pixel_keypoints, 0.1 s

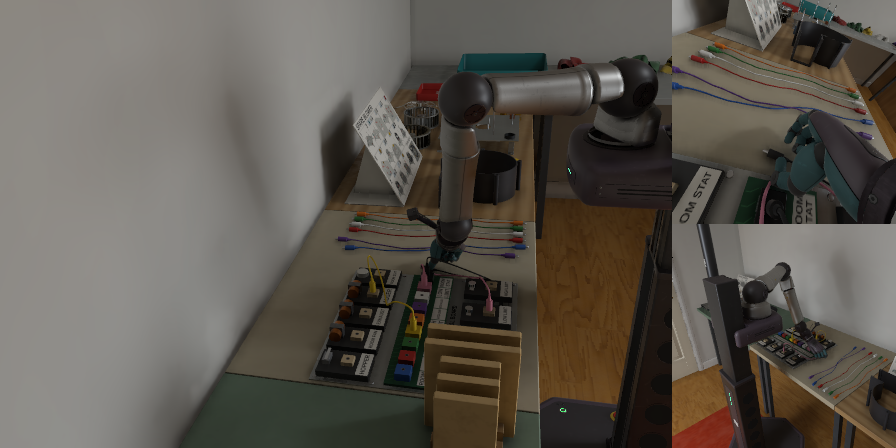R 249 108 1661, -25 79 56, 40 -44 80, 13, tips 18 27 107, 17 67 108, 6 43 75, -10 40 66, -22 39 59. Base. Camera 885, -6 -89 -46

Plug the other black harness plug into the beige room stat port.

R608512505591572503595561506t500499500i500500500m500500501r500500500l500500499 B500500500
